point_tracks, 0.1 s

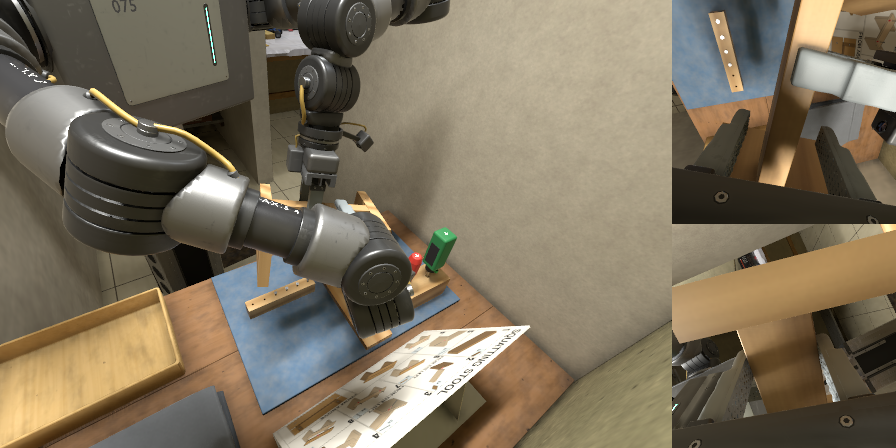R 4 -5 566, -23 -50 84, -19 87 46, 55. L -50 -20 547, -18 87 46, 24 49 -84, 60. Base. Camera 723, 9 -73 -68
0: (356.0, 259.3, 0.466)
1: (341.1, 201.7, 0.549)
2: (333.4, 237.5, 0.584)
10: (317.1, 144.6, 0.492)
11: (310.4, 222.9, 0.514)
12: (303.1, 201.9, 0.581)
base: (0.000, 0.000, 0.000)

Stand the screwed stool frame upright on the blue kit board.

0: (355.9, 258.6, 0.465)
1: (340.5, 203.5, 0.550)
2: (333.6, 234.6, 0.580)
10: (316.6, 143.9, 0.492)
11: (308.1, 216.6, 0.531)
12: (304.4, 206.2, 0.564)
